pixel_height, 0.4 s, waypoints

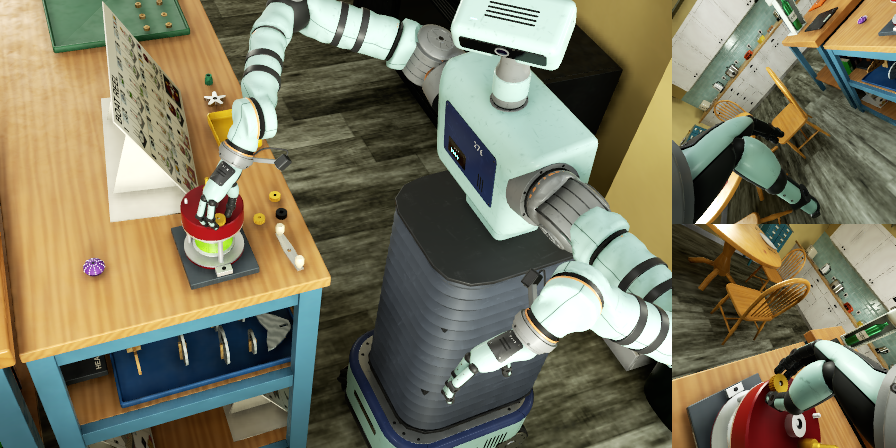R -136 1034 974, 0 100 1, -69 1 -73, 24, tips 12 22 104, 20 58 105, 5 60 106. L 278 939 585, 0 100 0, 92 0 39, 81, tips 13 10 103, 18 -89 104, 3 -90 105. Base. Camera 1188, 6 73 68, 100 -8 0

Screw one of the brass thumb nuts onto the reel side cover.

R219217153499493500479t502519494i498490497m500489496 L477382248 B500500500
